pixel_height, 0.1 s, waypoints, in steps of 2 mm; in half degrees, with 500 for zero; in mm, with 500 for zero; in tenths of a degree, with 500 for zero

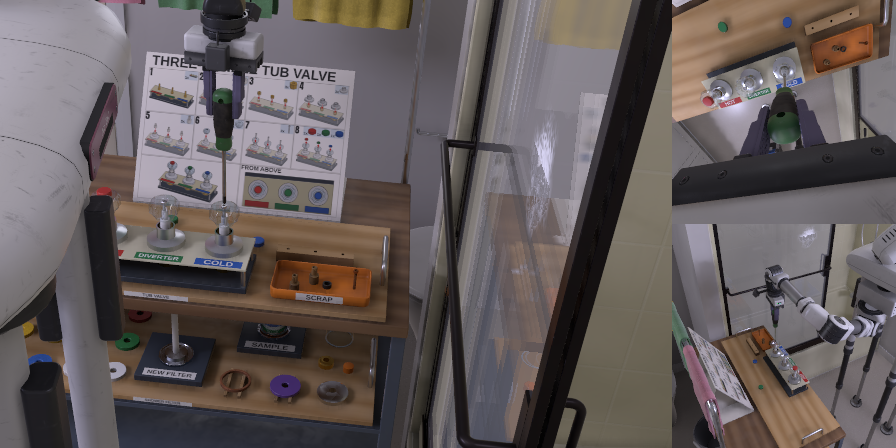R -140 532 1207, 0 100 0, 99 0 -17, 31. Base. Camera 1700, 3 52 85, 100 -7 0

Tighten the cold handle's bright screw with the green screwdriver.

R223108583500416500491 B501499500
